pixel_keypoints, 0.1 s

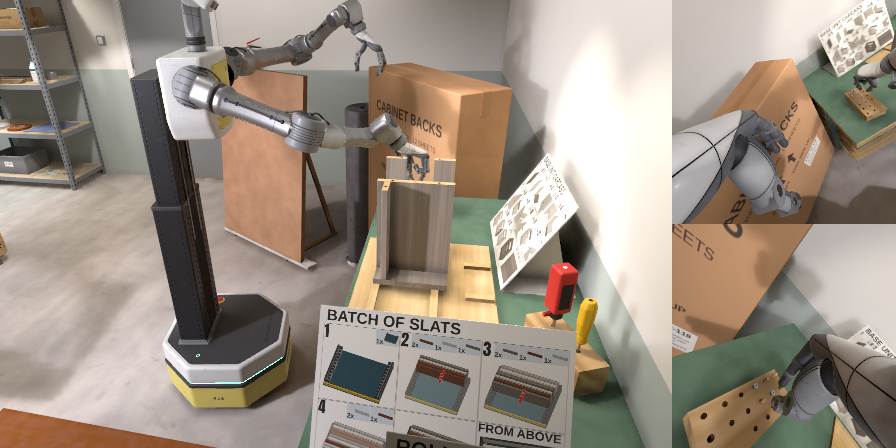R 290 -162 1712, 11 92 37, 98 -16 11, 6, tips 16 34 134, 17 66 136, 7 47 81, -11 43 72. L 128 -624 1930, -14 88 45, -97 -21 10, 67, tips 12 -9 134, 25 -93 135, 7 -93 136, -12 -93 132. Base. Camera 1509, -3 -89 -45

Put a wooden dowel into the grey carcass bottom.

R584398500581445505585445504t500500501i500500500m500500500r500500500 L536223500t500501500i501501500m500500500r500500500
